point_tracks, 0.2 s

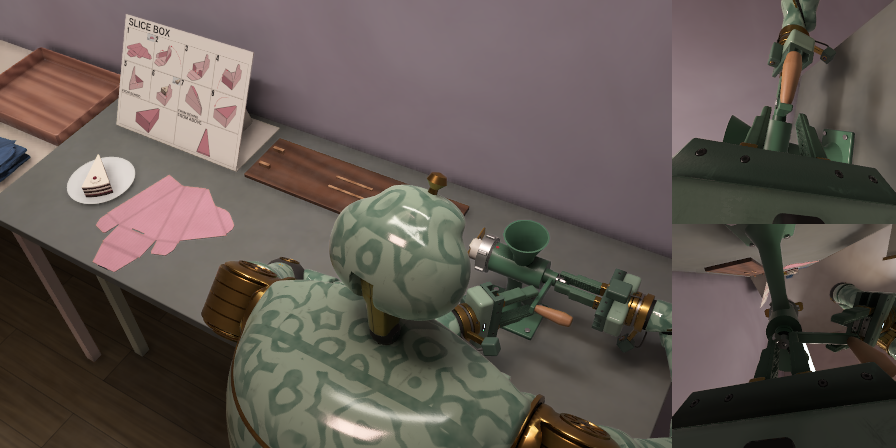R 418 108 1377, -84 -33 42, -52 68 -51, 15. L 340 138 1335, 92 -23 33, -2 79 61, 36. Base. Camera 2119, -9 -68 -72
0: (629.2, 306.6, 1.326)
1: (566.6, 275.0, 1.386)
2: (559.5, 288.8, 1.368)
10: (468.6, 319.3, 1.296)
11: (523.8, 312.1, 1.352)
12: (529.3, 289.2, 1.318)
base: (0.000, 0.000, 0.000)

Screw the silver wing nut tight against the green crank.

0: (628.9, 306.0, 1.326)
1: (564.8, 277.1, 1.382)
2: (560.7, 285.6, 1.373)
10: (450.8, 325.3, 1.285)
11: (507.2, 317.7, 1.341)
12: (512.3, 294.8, 1.307)
